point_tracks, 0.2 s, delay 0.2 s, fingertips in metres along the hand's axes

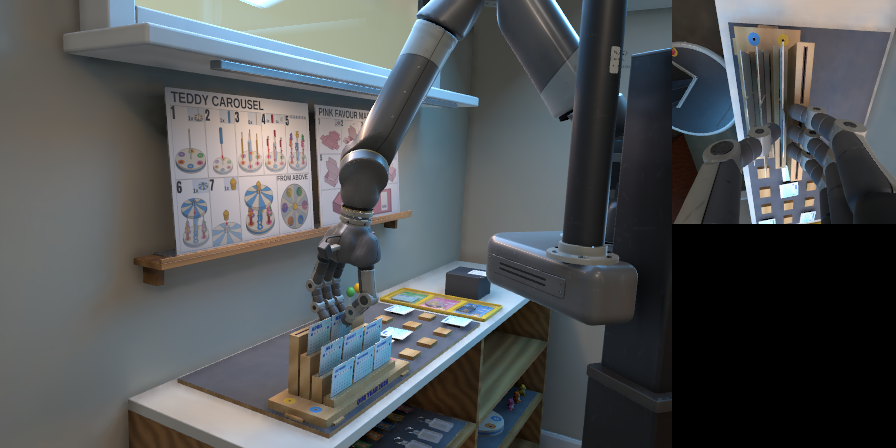R 10 166 1077, -14 96 23, -80 -25 55, 7, tips 0 -17 176, 30 15 179, 0 14 178, -30 15 178. Base. Camera 478, 3 -99 -14
0: (349.8, 250.5, 1.050)
1: (346.1, 313.1, 1.069)
2: (334.5, 308.2, 1.085)
3 thumb: (0.000, -0.017, 0.176)
4 index: (0.030, 0.015, 0.179)
5 middle: (0.000, 0.014, 0.178)
6 ring: (-0.030, 0.015, 0.178)
base: (0.000, 0.000, 0.000)

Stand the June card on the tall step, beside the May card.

0: (350.1, 246.1, 1.048)
1: (346.7, 309.0, 1.068)
2: (334.5, 303.9, 1.083)
3 thumb: (0.000, -0.018, 0.176)
4 index: (0.030, 0.015, 0.178)
